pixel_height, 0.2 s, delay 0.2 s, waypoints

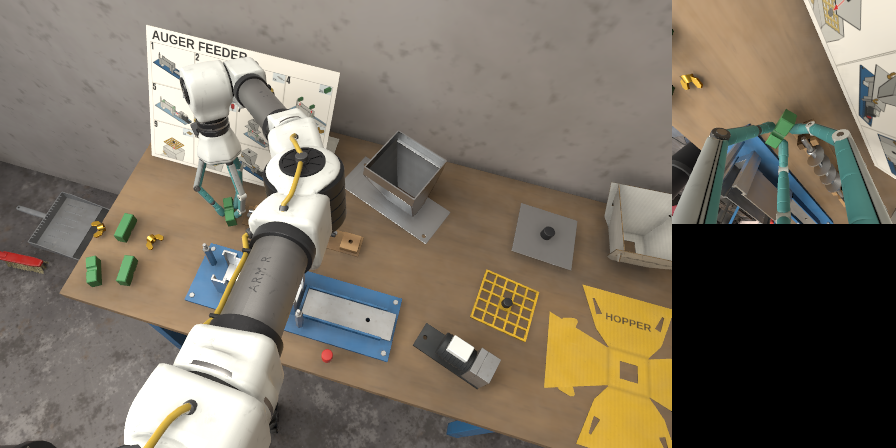R -189 888 492, 6 94 -33, 98 2 21, 22, tips 0 -22 202, 13 7 200, -14 7 200. Base. Camera 933, 4 89 46, 100 -4 0

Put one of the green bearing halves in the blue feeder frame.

R226213095511425518486t500506499i497495499m503495498 B500501500
